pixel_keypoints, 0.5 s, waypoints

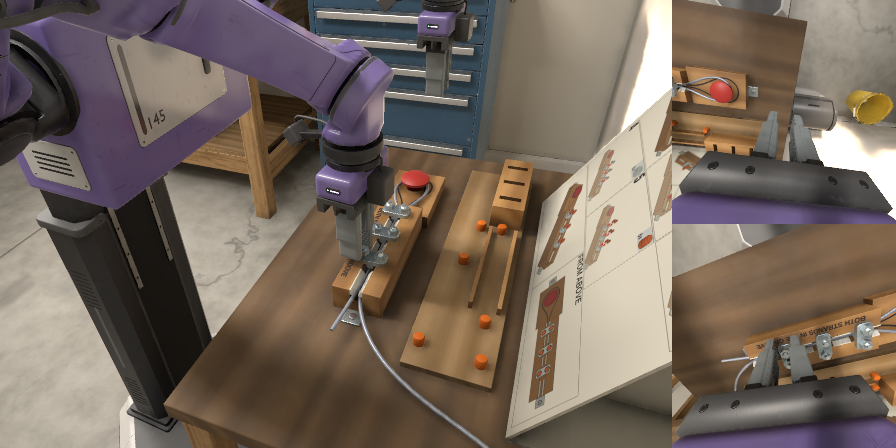R 26 23 648, 6 80 60, 48 -55 68, 20. L 169 -232 839, 5 80 60, 43 -56 71, 20. Base. Camera 472, -5 -80 -60

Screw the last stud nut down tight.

R517413484530546486510523485 L605179500 B500500500
